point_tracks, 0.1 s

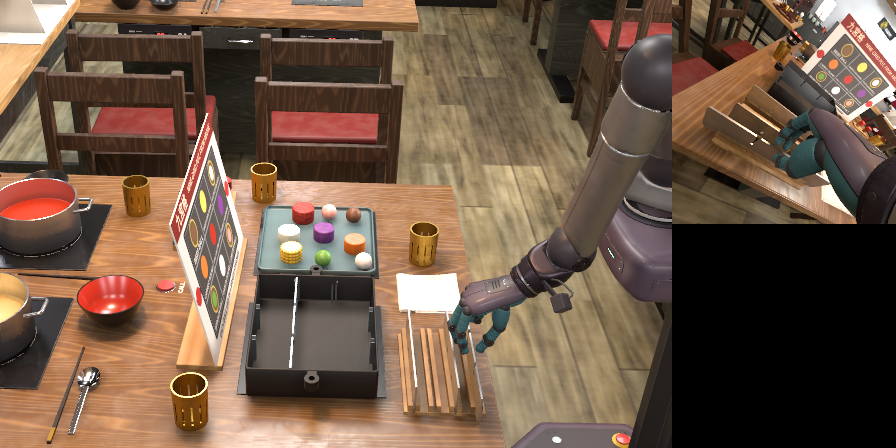R 231 204 1539, -16 83 53, -99 -13 -8, 11, tips 15 34 124, 24 60 125, 6 60 125, -10 40 66, -22 39 60. Base. Camera 1060, 3 -84 -54
0: (489.6, 287.2, 1.475)
1: (481.2, 344.9, 1.540)
2: (463.0, 342.7, 1.538)
3: (0.015, 0.034, 0.124)
4: (0.024, 0.060, 0.125)
5: (0.006, 0.060, 0.125)
6: (-0.010, 0.040, 0.066)
7: (-0.022, 0.039, 0.060)
base: (0.000, 0.000, 0.000)

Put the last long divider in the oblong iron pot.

0: (489.2, 290.1, 1.479)
1: (480.7, 347.6, 1.544)
2: (462.7, 345.4, 1.541)
6: (-0.010, 0.041, 0.065)
7: (-0.021, 0.039, 0.059)
